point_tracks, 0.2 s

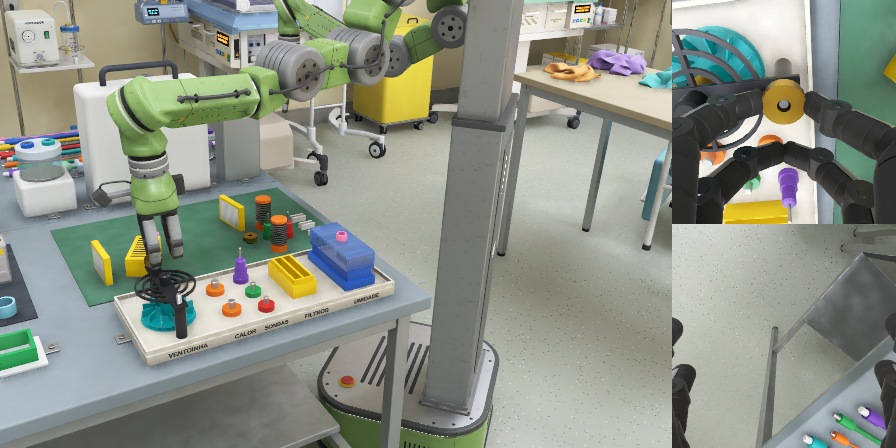R -130 -342 1959, -3 90 43, -33 40 -86, 126, tips 18 -74 147, 18 74 147, -18 74 147, -18 -74 147. L -284 51 1164, 3 89 46, -39 -42 82, 20, tips 18 17 146, 18 -18 146, -18 -5 142, -18 5 142. Base. Camera 650, 3 -90 -43
0: (288.2, 56.2, 1.908)
1: (298.2, 93.4, 2.022)
2: (277.8, 106.3, 1.896)
3: (0.018, -0.074, 0.147)
4: (0.018, 0.074, 0.147)
5: (-0.018, 0.074, 0.147)
6: (-0.018, -0.074, 0.147)
10: (151.9, 187.8, 1.109)
11: (160.6, 248.6, 1.181)
12: (165.2, 259.4, 1.148)
13: (0.018, 0.017, 0.146)
14: (0.018, -0.018, 0.146)
15: (-0.018, -0.005, 0.142)
16: (-0.018, 0.005, 0.142)
base: (0.000, 0.000, 0.000)

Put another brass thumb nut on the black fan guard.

0: (288.2, 56.2, 1.908)
1: (298.1, 93.4, 2.022)
2: (277.8, 106.3, 1.896)
10: (152.0, 187.9, 1.110)
11: (161.6, 250.5, 1.175)
12: (164.5, 257.3, 1.155)
13: (0.018, -0.001, 0.138)
14: (0.018, 0.009, 0.134)
15: (-0.018, 0.010, 0.134)
16: (-0.018, -0.011, 0.133)
